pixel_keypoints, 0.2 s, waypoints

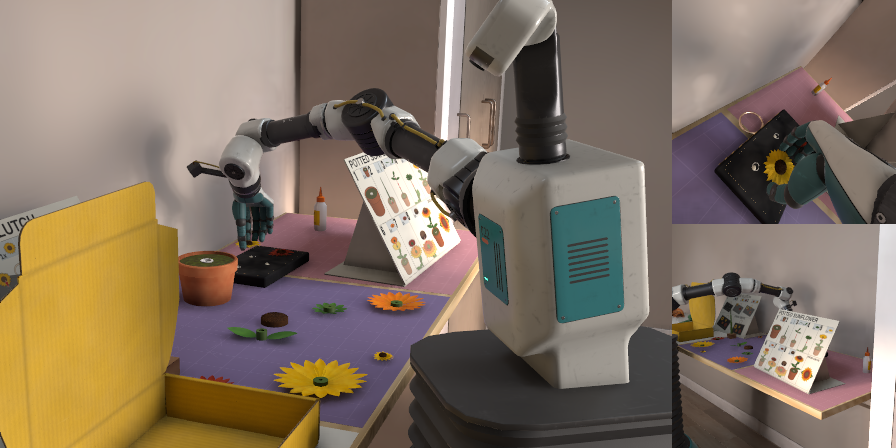R -195 34 1884, -1 97 24, 14 -24 96, 50, tips 15 14 125, 21 79 125, 4 79 125, -12 74 122, -28 90 109. Base. Camera 573, 2 -97 -24

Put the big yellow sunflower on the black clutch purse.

R409445501406530505412520497t500504500i500498500m500498500l500500500 B500500500
